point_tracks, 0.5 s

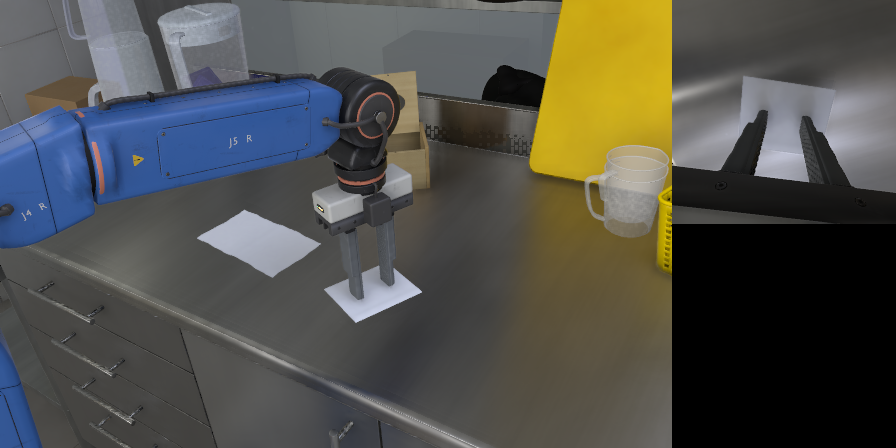R 53 85 933, 11 84 53, 87 -34 37, 42. Camera 1432, -11 -85 -52
0: (364.0, 211.2, 0.870)
1: (352.9, 289.1, 0.922)
2: (388.5, 273.3, 0.944)

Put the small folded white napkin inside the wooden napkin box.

0: (364.5, 213.8, 0.872)
1: (354.2, 290.9, 0.924)
2: (388.0, 275.9, 0.946)
